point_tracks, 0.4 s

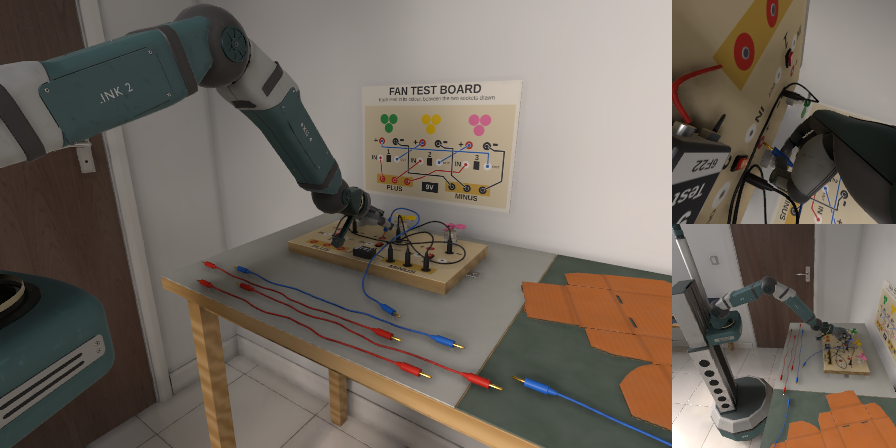R 132 1 978, 85 38 35, -25 -29 92, 0, tips 18 36 106, 19 56 108, 7 45 62. Base. Camera 364, -3 -95 -31
0: (347.7, 203.6, 0.935)
1: (391.6, 224.8, 0.968)
2: (388.4, 222.4, 0.987)
3: (0.018, 0.036, 0.106)
4: (0.019, 0.056, 0.108)
5: (0.007, 0.045, 0.062)
base: (0.000, 0.000, 0.000)

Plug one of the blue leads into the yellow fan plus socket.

0: (346.2, 204.8, 0.930)
1: (390.3, 226.1, 0.963)
2: (387.2, 223.6, 0.982)
3: (0.019, 0.042, 0.104)
4: (0.020, 0.050, 0.104)
5: (0.007, 0.046, 0.062)
